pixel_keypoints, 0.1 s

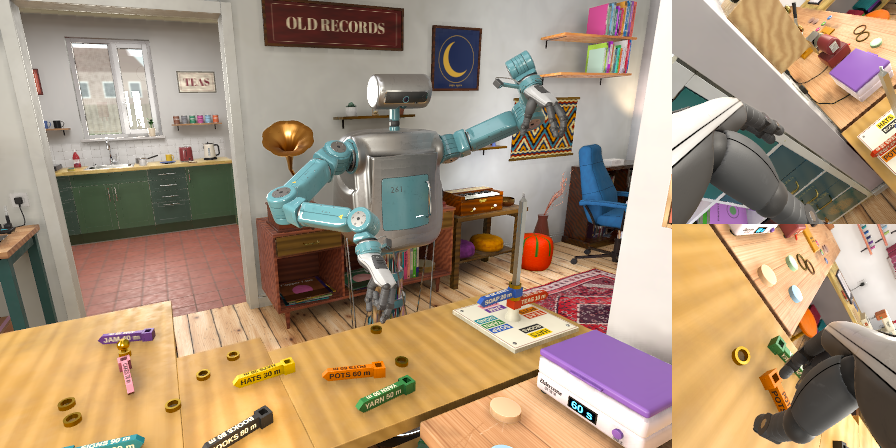R 97 211 945, -17 97 16, 43 22 -88, 30, tips 15 16 124, 15 78 125, 6 44 74. L 595 -267 1153, 3 96 26, -41 -23 88, 96, tips 15 12 123, 21 -106 124, 4 -106 125. Base. Camera 559, -3 -96 -26

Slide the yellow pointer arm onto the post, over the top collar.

R530570495511635483520647490t500500500i500500500m500500500 L705298500 B500500500
